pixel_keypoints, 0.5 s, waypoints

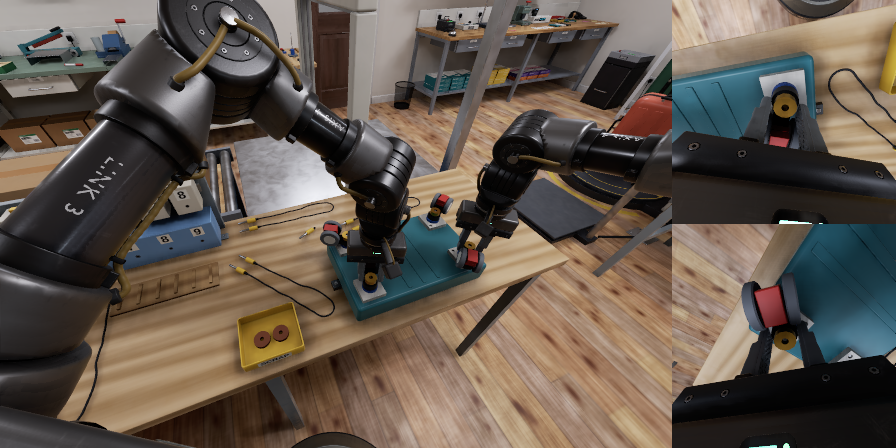R 328 57 645, 0 71 70, -94 -24 25, 32. L 78 114 586, 0 71 70, -100 -3 3, 32. Base. Camera 601, 0 -71 -70

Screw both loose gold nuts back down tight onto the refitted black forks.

R655477502638523532630541470 L536522495527590465535564526 B500500500
